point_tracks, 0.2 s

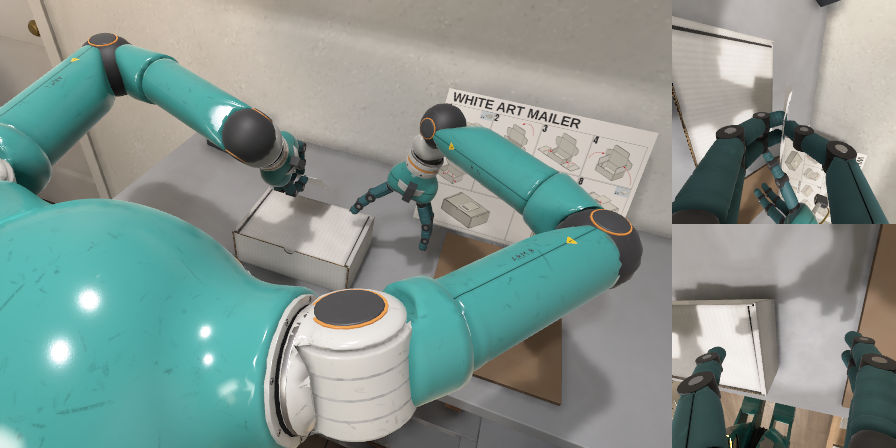R 107 0 893, -27 66 70, 90 43 -5, 126, tips 0 -75 146, 12 74 147, -12 74 147. L -70 -94 850, 21 11 97, 30 -95 5, 0, tips 0 7 144, 12 -5 146, -12 -7 146. Base. Camera 1503, 5 -74 -67
0: (413.9, 178.1, 0.809)
1: (355.8, 207.1, 0.897)
2: (424.1, 239.2, 0.889)
3: (0.000, -0.075, 0.146)
4: (0.012, 0.074, 0.147)
5: (-0.012, 0.074, 0.147)
10: (276.0, 156.2, 0.734)
11: (299.1, 167.4, 0.851)
12: (295.8, 177.6, 0.850)
13: (0.000, 0.007, 0.144)
14: (0.012, -0.005, 0.146)
15: (-0.012, -0.007, 0.146)
base: (0.000, 0.000, 0.000)

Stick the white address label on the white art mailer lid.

0: (413.9, 178.0, 0.808)
1: (355.8, 207.0, 0.896)
2: (424.1, 239.1, 0.888)
10: (290.1, 172.9, 0.729)
11: (311.5, 181.0, 0.846)
12: (308.3, 191.4, 0.846)
13: (0.000, -0.003, 0.139)
14: (0.012, 0.003, 0.142)
15: (-0.012, 0.000, 0.143)
